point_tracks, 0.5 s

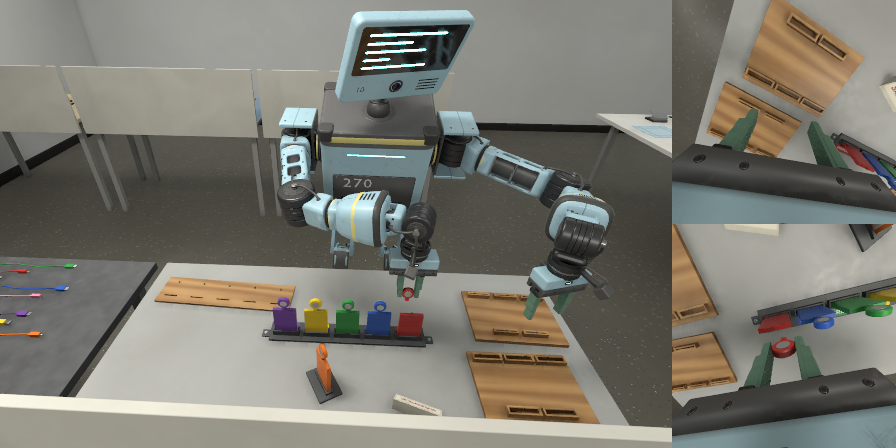R 182 170 905, -1 83 55, -100 -3 4, 31. L 482 200 831, -1 84 55, -98 11 -19, 70. Base. Camera 816, 1 -83 -55
0: (413.2, 253.1, 0.839)
1: (417.2, 291.0, 0.904)
2: (397.0, 290.2, 0.906)
10: (561.6, 269.7, 0.765)
11: (526.2, 312.5, 0.823)
12: (559.9, 306.3, 0.840)
base: (0.000, 0.000, 0.000)

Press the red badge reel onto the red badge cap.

0: (419.1, 263.4, 0.850)
1: (421.0, 300.3, 0.914)
2: (404.6, 299.6, 0.916)
10: (561.7, 269.7, 0.765)
11: (526.1, 312.5, 0.822)
12: (559.8, 306.2, 0.840)
